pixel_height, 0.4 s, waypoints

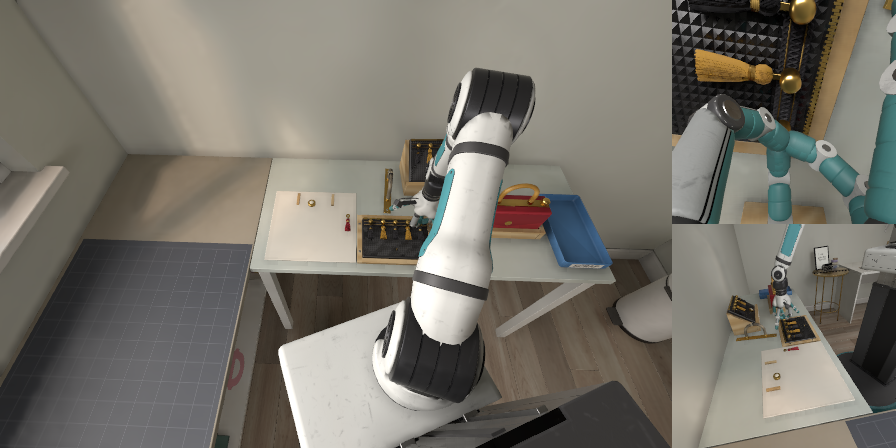R 289 890 606, 0 100 1, 75 -1 67, 0, tips 0 -7 131, 102 -33 138, 6 3 132, -7 3 132, -104 -34 137. Camera 924, 0 83 56, 100 0 0

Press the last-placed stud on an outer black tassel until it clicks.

R417220039499500500501t500515489i491503505m489489490r512490490l503500502
